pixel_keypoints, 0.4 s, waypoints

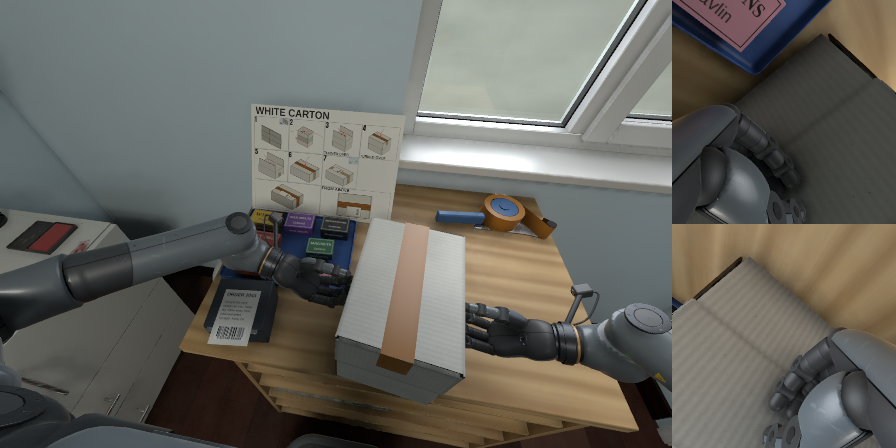R 233 158 509, -91 -42 -5, -29 56 78, 12, tips 17 32 124, 25 59 124, 6 61 124, -14 62 121. L 19 108 554, 91 -1 -41, -30 -71 -64, 11, tips 17 -32 124, 25 -59 124, 6 -61 124, -14 -62 121. Base. Camera 620, 0 -67 -74

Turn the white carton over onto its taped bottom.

R684665493633621487620631496t500500500i501507502m500502501r500500500 L458573490508571484513587491t500500500i501493501m500498500r500499500
